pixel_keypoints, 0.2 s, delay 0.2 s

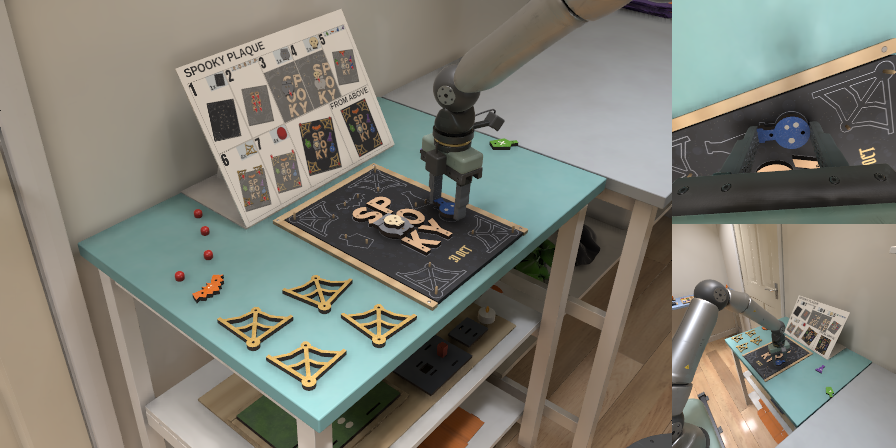R 201 -36 1307, 2 83 56, 54 46 -70, 57. Base. Camera 1537, -1 -83 -56

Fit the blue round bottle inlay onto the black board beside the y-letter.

R614386503597462501622487506 B500500500
